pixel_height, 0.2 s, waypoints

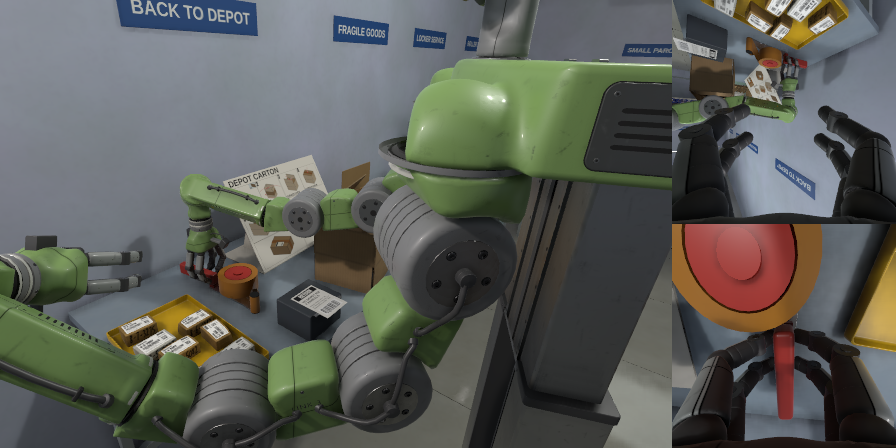R -347 580 903, 0 100 -1, -45 0 -89, 15, tips 18 -15 146, 18 16 146, -18 16 146, -18 -15 146. L -346 304 492, 5 42 90, -100 0 5, 76, tips 19 46 147, 18 -46 147, -18 -46 147, -18 46 147. Base. Camera 614, 1 41 91, 100 -3 0

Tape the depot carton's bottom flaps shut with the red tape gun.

R205262075500500501485t500531483i500458473m500459474r500540474 L112260314499496500499t500499500i500500500m500500500r500500500 B500500500
